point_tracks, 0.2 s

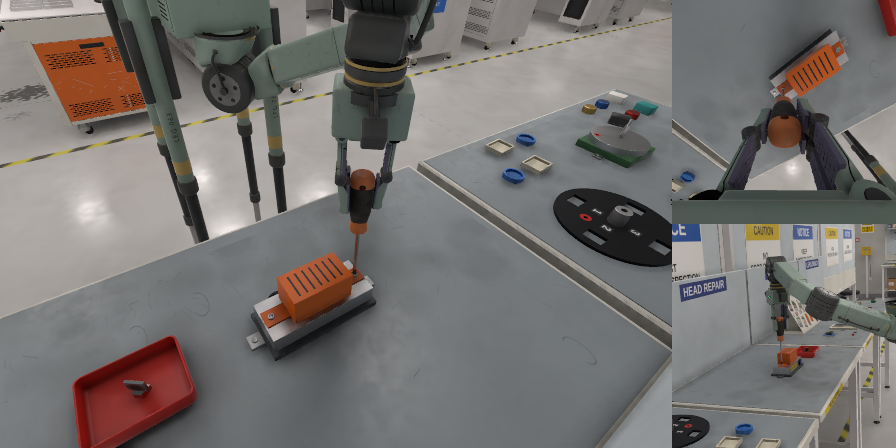R 34 -40 466, -4 74 67, -100 -6 1, 31. Base. Camera 499, 4 -74 -67
0: (370.0, 106.4, 0.385)
1: (379.6, 193.9, 0.466)
2: (341.5, 191.7, 0.466)
base: (0.000, 0.000, 0.000)

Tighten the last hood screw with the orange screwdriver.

0: (369.4, 108.6, 0.388)
1: (366.5, 196.9, 0.465)
2: (353.8, 191.4, 0.473)
